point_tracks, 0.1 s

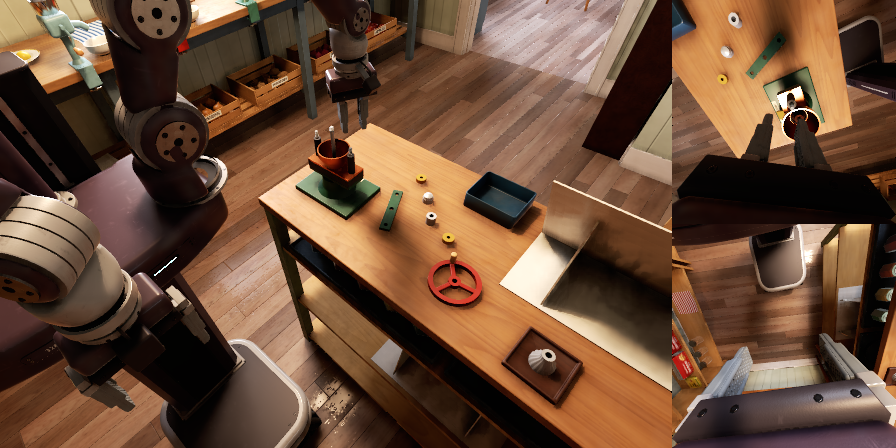R -209 167 446, 7 66 75, 66 -59 46, 94. L 39 -223 822, 8 66 75, -97 23 -10, 32. Base. Camera 693, -7 -66 -75
0: (108.9, 314.0, 0.356)
1: (116.9, 400.2, 0.419)
2: (200.3, 327.6, 0.472)
10: (349.8, 70.5, 0.732)
11: (341.2, 125.0, 0.820)
12: (363.7, 120.2, 0.825)
base: (0.000, 0.000, 0.000)

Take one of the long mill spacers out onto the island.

0: (108.5, 313.7, 0.356)
1: (116.8, 399.9, 0.419)
2: (200.2, 327.3, 0.472)
10: (327.8, 60.7, 0.749)
11: (322.1, 116.2, 0.833)
12: (342.7, 109.4, 0.845)
